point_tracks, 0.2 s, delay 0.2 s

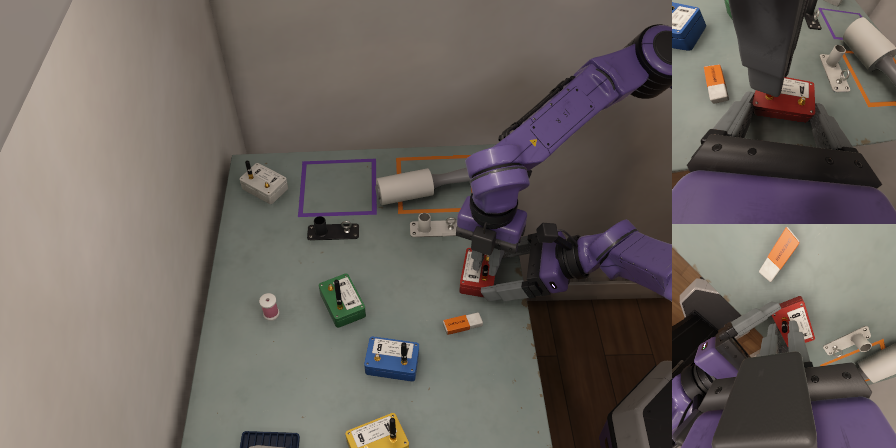R 245 63 1162, 9 65 76, -89 -29 35, 16. L 268 82 1209, -78 20 59, 26 -75 61, 79. Base. Camera 1815, -8 -65 -76
0: (491.4, 213.0, 1.071)
1: (496.4, 265.0, 1.155)
2: (475.1, 258.2, 1.168)
10: (562.1, 258.8, 1.139)
11: (496.9, 248.5, 1.240)
12: (489.5, 294.9, 1.179)
base: (0.000, 0.000, 0.000)

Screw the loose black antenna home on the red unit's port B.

0: (493.7, 210.2, 1.064)
1: (498.9, 261.9, 1.149)
2: (476.9, 256.7, 1.160)
10: (562.1, 258.9, 1.139)
11: (496.6, 250.8, 1.237)
12: (489.9, 292.5, 1.182)
